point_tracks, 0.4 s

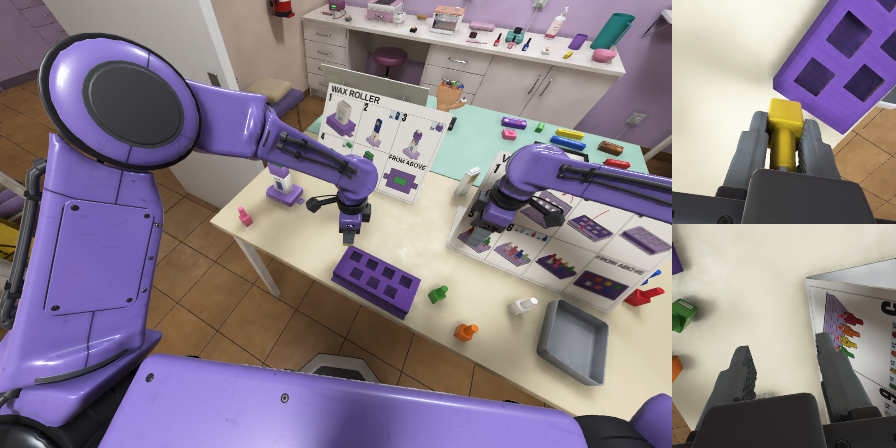R 348 20 581, 0 58 82, 49 -71 50, 50. L 34 27 628, -1 58 82, -9 81 -57, 27. Base. Head 7 55. Camera 1438, 0 -58 -82
0: (503.2, 199.3, 0.483)
1: (471.9, 241.6, 0.563)
2: (477.3, 221.2, 0.599)
10: (350.4, 204.3, 0.530)
11: (347.3, 240.3, 0.615)
12: (348.3, 225.7, 0.642)
base: (0.000, 0.000, 0.000)
head: (0.118, 0.955)

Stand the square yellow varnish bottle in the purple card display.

0: (503.3, 199.4, 0.483)
1: (472.0, 241.7, 0.564)
2: (477.4, 221.3, 0.599)
10: (390.9, 229.0, 0.499)
11: (379.5, 261.2, 0.587)
12: (384.2, 249.1, 0.607)
